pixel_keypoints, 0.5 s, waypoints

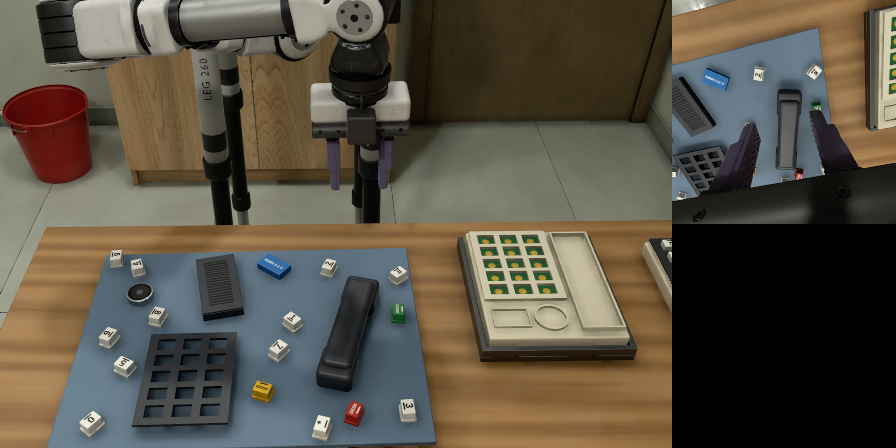R 29 -58 901, 1 77 64, 100 -3 1, 48. Base. Camera 725, 0 -77 -64

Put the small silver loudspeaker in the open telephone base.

R354373519340493517393491517 B500500500
